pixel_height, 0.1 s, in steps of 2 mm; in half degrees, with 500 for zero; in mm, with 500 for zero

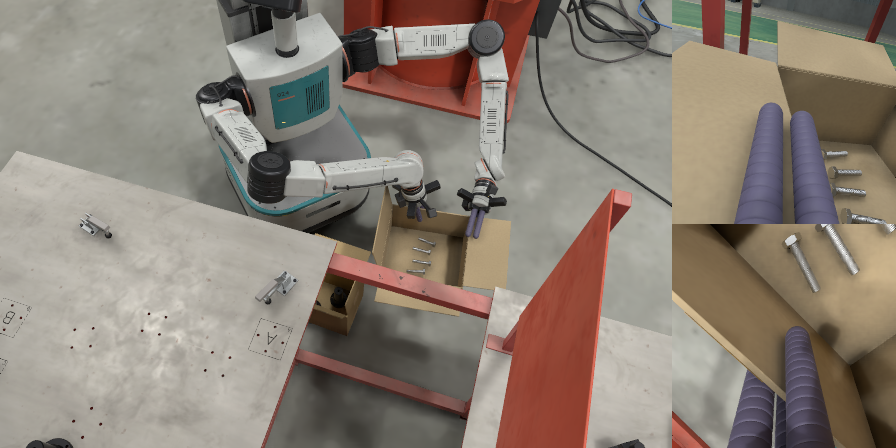R 239 1550 916, 25 97 -4, -20 1 -98, 10. L 376 1492 812, -33 2 -94, -87 -40 30, 9. Camera 1989, -1 87 50, 100 1 0

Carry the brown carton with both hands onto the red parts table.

R420211230499500500490 L473231258499500500491
